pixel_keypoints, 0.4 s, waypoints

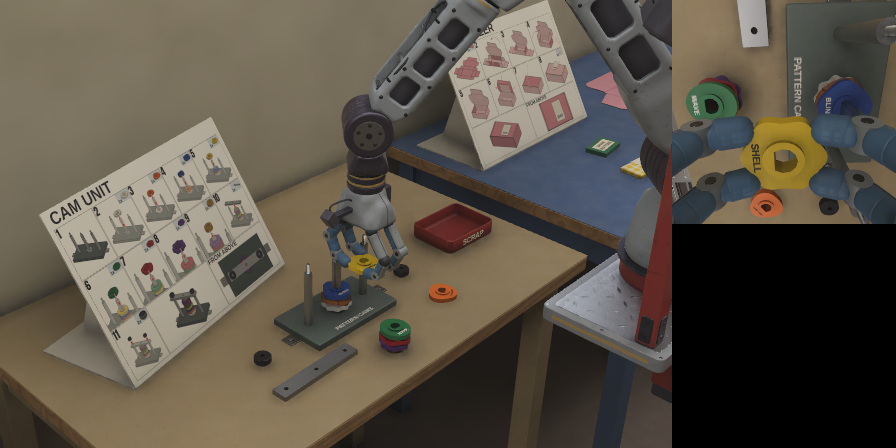R 46 72 1601, 0 87 49, -72 -34 61, 32, tips 18 -24 130, 18 23 130, -18 23 130, -18 -23 130. Base. Camera 1746, 1 -87 -49

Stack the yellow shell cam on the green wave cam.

R563520485570624488553610483t500503499i500493497m500494498r500506497 B500500500
